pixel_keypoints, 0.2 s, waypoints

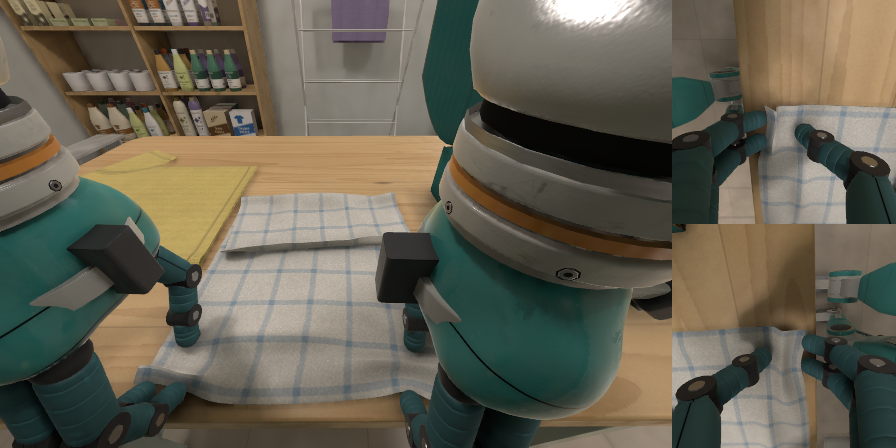R 66 107 172, 1 75 66, -3 66 -75, 26, tips 0 -20 146, 12 24 146, -12 23 146. L -129 104 176, 0 76 65, 4 -65 76, 24, tips 0 18 146, 12 -23 146, -12 -23 146. Base. Head 0 40. Camera 210, 0 -77 -64

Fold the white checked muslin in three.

R648566542578679481585728585t500507500i500494500m500494500 L221540549351658504329723561t500493500i500507501m500505500 B500500500
